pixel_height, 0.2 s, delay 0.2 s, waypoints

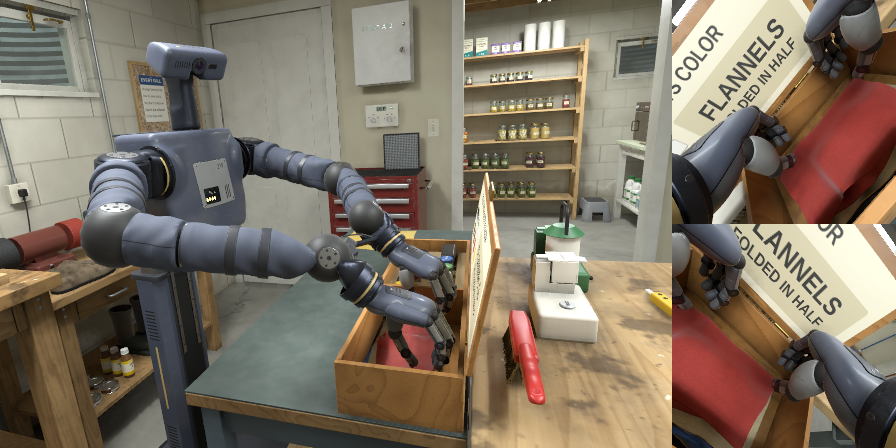R 114 374 589, 19 98 -6, 97 -20 -11, 20, tips 15 29 125, 21 64 126, 4 64 125, -12 65 121, -27 67 109. L 157 374 743, 19 98 -6, -78 19 60, 20, tips 15 -30 125, 21 -65 126, 4 -64 125, -13 -65 122, -27 -67 110. Base. Camera 432, -2 25 97, 100 7 0

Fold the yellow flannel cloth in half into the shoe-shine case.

R425343081500500500501t500500500i500500499m500500500r500500500l500499501 L431299081500500500501t500501500i500500499m500500500r500500500l500500500 B500500500
